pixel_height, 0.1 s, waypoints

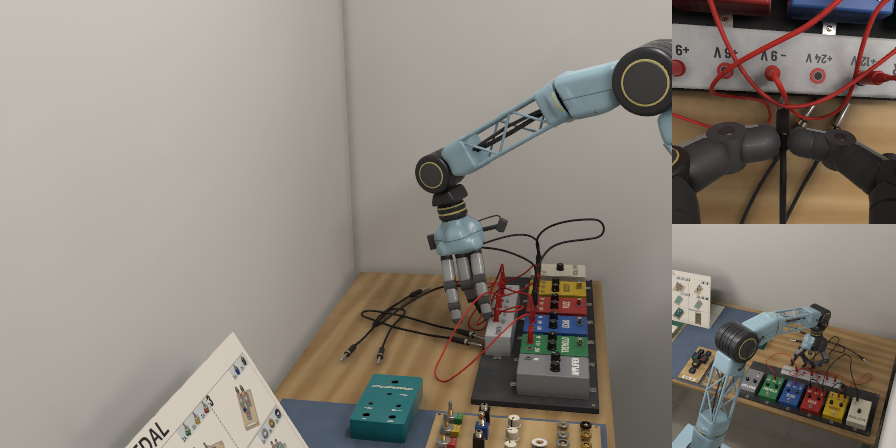R 259 642 1671, 23 97 -11, -26 -5 -97, 5, tips 0 -15 158, 30 94 176, 0 13 161, -30 94 176. Base. Camera 722, -1 27 96, 100 5 0

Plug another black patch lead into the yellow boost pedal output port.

R475297079500500501495t500505496i500500500m500490494r500500500 B500500500
